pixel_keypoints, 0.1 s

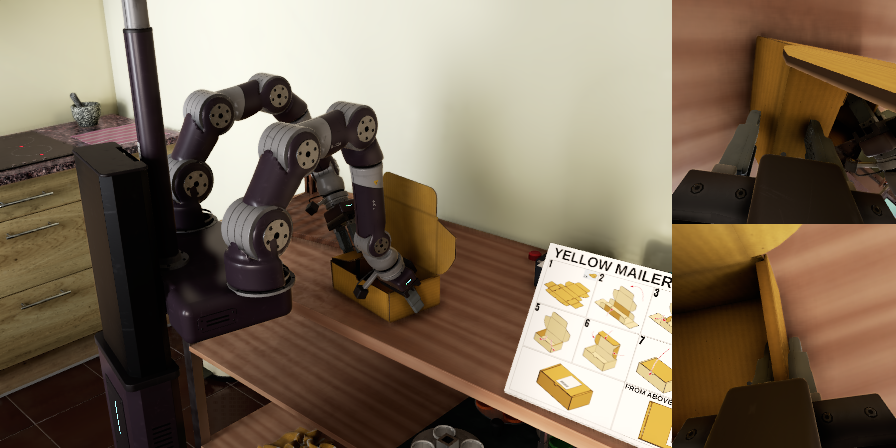R 183 187 1773, 47 68 57, 56 28 -78, 13. L 49 67 1926, 35 93 -14, 45 -29 -84, 50. Base. Camera 845, -3 -93 -36

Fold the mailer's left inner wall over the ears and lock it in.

R554575502573620501580625505 L507476492529537494516546495
